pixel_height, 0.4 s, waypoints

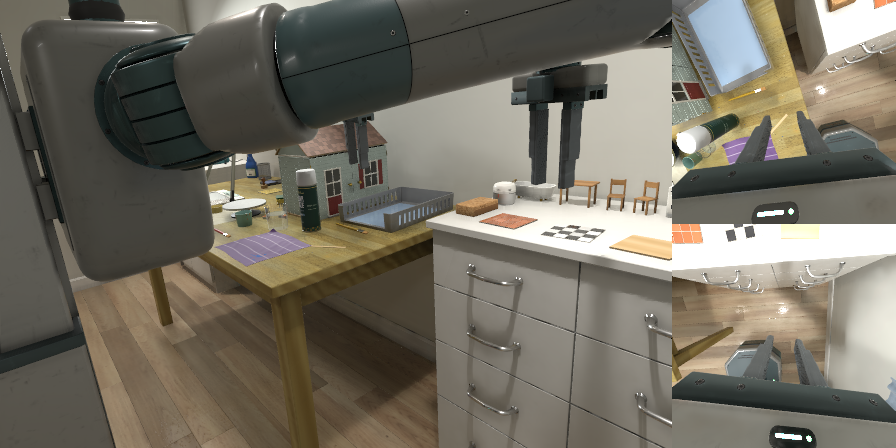R 335 145 669, 1 100 0, 42 0 -91, 39. L 48 157 1166, 3 98 17, 45 14 -88, 48. Base. Camera 484, -2 27 96, 100 9 0

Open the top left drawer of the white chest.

R490211300501544501495 L384190252537539494493 B500500500
